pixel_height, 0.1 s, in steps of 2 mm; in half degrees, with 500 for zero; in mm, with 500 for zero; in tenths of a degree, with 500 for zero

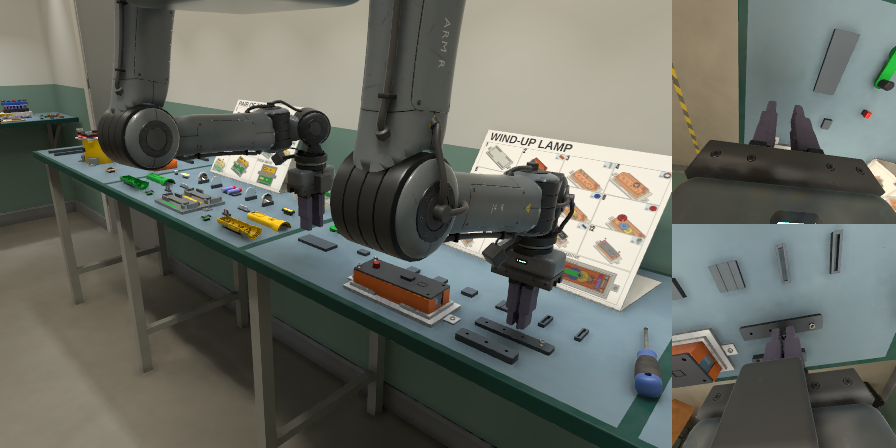R 299 406 688, -1 100 0, 71 1 -70, 8. L -51 354 998, 0 100 0, 70 0 72, 23. Base. Camera 1245, 0 34 94, 100 0 0

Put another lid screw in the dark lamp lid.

R502299430500500500492 L311221446
